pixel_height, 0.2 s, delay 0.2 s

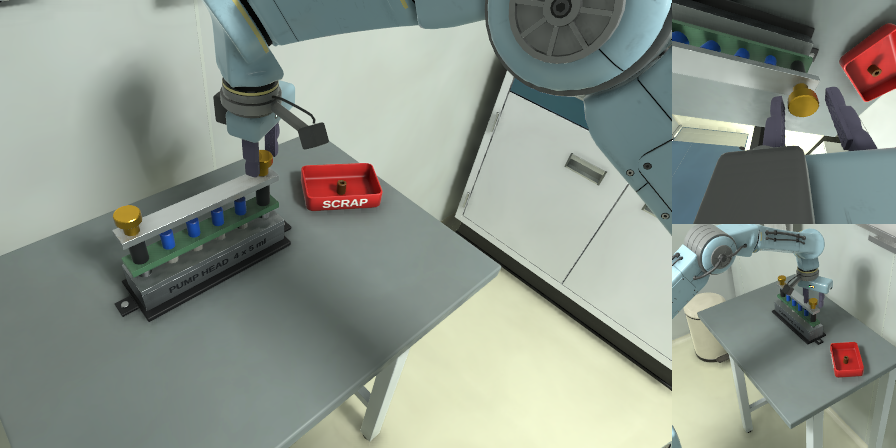R -75 376 492, 0 100 0, 38 0 93, 41. Camera 527, 6 69 72, 100 -8 0

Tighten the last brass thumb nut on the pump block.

R265164151500403500500
